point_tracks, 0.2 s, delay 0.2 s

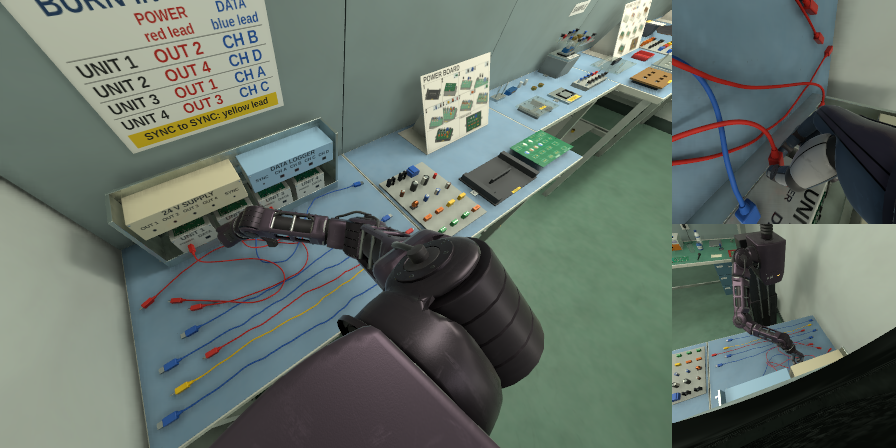R -306 28 716, -24 -19 95, -81 58 -9, 3, tips 13 28 104, 13 50 105, 6 38 54, -8 35 48, -18 35 44. Base. Head -45 55. Camera 1524, 0 -57 -82
0: (228.1, 242.4, 0.602)
1: (239.0, 229.8, 0.717)
2: (232.7, 234.2, 0.715)
3: (0.013, 0.028, 0.104)
4: (0.013, 0.050, 0.105)
5: (0.006, 0.038, 0.054)
6: (-0.008, 0.035, 0.048)
7: (-0.018, 0.035, 0.044)
base: (0.000, 0.000, 0.000)
head: (-0.784, 0.961)

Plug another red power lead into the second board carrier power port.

0: (226.4, 240.8, 0.603)
1: (237.1, 228.8, 0.718)
2: (231.7, 232.6, 0.716)
3: (0.014, 0.034, 0.103)
4: (0.014, 0.044, 0.103)
5: (0.006, 0.038, 0.053)
6: (-0.009, 0.035, 0.048)
head: (-0.782, 0.961)
